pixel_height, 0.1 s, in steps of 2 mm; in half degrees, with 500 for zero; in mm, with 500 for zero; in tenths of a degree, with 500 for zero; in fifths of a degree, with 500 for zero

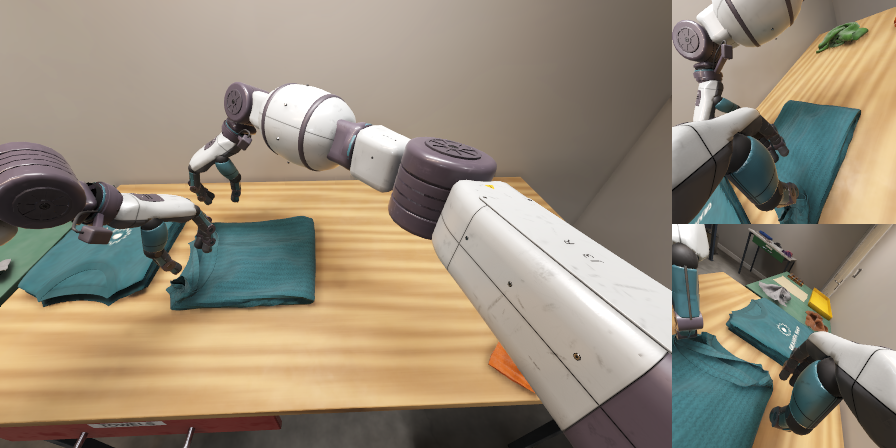R -301 427 595, -1 100 1, -100 -1 -5, 46, tips 21 25 153, 30 91 154, 6 91 154. L -293 412 377, 0 100 0, -51 0 -86, 46, tips 21 -25 153, 30 -91 155, 6 -91 154. Base. Head 0 41. Camera 1371, 0 66 75, 100 0 0

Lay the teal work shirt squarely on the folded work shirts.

R228195472500497500501t500500500i500500500m500500500 L199252479500482500500t500500500i500500500m500500500 B500500500 E499500
